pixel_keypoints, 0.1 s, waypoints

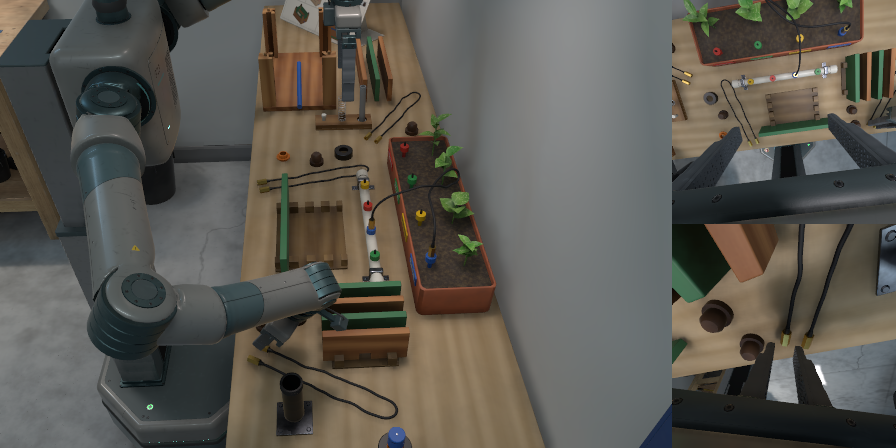R -150 236 1226, -45 49 75, -43 61 -66, 28. L 20 -308 1239, 0 73 68, 6 68 -73, 128. Base. Camera 1055, 0 -73 -68

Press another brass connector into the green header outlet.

R450647514434665513423690514 L509200500511309500506257500 B499501500
